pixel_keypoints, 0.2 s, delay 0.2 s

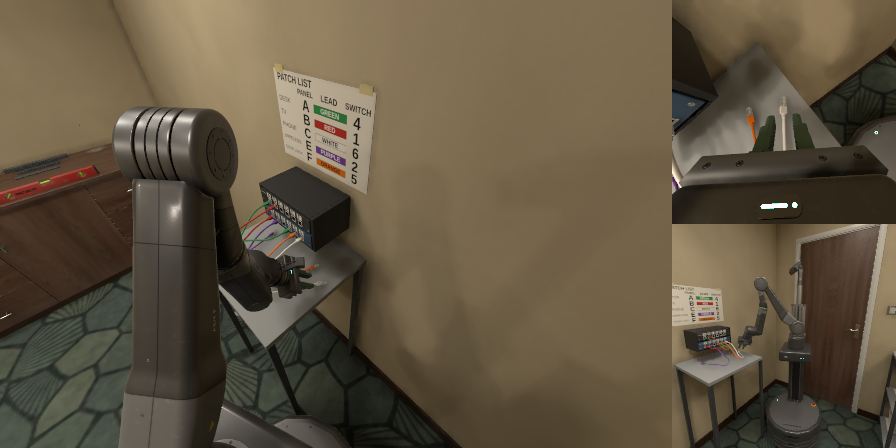R -86 177 786, 53 31 79, 27 82 -50, 24. Base. Head -67 42. Camera 718, 0 -74 -67

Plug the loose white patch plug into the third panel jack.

R451575535476577526478592533 B500500500
